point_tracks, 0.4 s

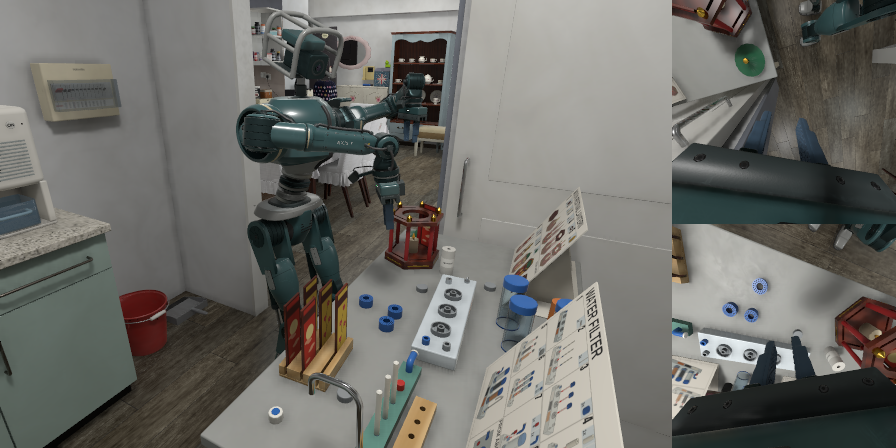R 143 -3 1063, 11 92 37, -4 -37 93, 22. L 290 -333 1535, -1 93 37, -55 -31 78, 36. Base. Camera 1436, 1 -93 -37
0: (385.3, 178.9, 1.018)
1: (389.2, 224.6, 1.043)
2: (386.6, 218.9, 1.082)
10: (412.0, 105.6, 1.491)
11: (404.6, 136.5, 1.556)
12: (414.5, 138.6, 1.513)
base: (0.000, 0.000, 0.000)

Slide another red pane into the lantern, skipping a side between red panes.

0: (368.0, 189.1, 0.931)
1: (373.3, 238.2, 0.960)
2: (366.2, 231.9, 0.996)
10: (412.0, 105.5, 1.490)
11: (404.6, 136.5, 1.556)
12: (414.5, 138.6, 1.513)
